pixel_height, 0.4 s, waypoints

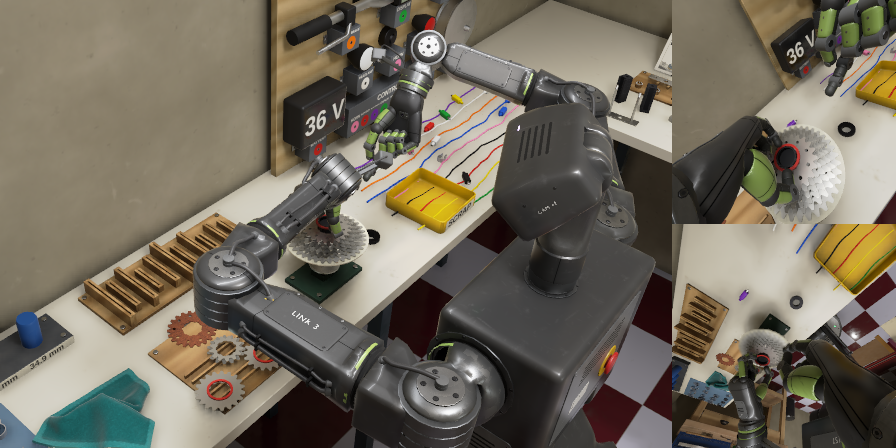R 102 821 1217, -61 21 -77, 23 97 8, 0, tips 33 78 95, 28 110 122, 5 41 64, -10 37 59, -22 37 54. L 31 933 1143, 16 98 9, 51 0 -86, 22, tips 16 -21 106, 17 -72 108, 6 -45 65, -10 -42 57, -22 -41 52. Base. Camera 1067, 3 63 77, 100 -5 0

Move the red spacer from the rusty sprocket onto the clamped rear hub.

R367152246499499501500t500500500i500500500m500499500r500500501l500500500 L325225131500500500485t500497499i501505498m500500500r500500500l501501501 B500500500
